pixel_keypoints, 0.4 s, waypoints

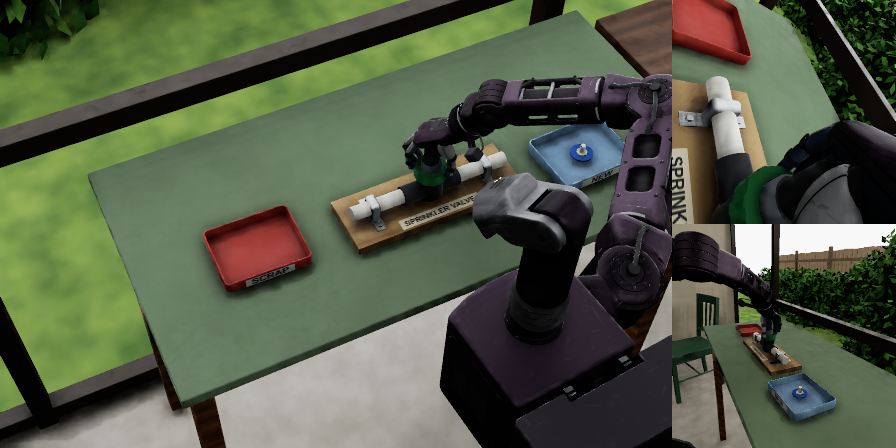R 167 -101 1742, 3 62 78, -92 -28 26, 54, tips 12 6 105, 18 72 105, 3 73 105, -10 67 102, -23 68 92. Base. Camera 1388, -2 -63 -78

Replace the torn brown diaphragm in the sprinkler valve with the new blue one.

R597342500608407509578419492t501526496i499486499m501491499r500496499l500499500 B500500500
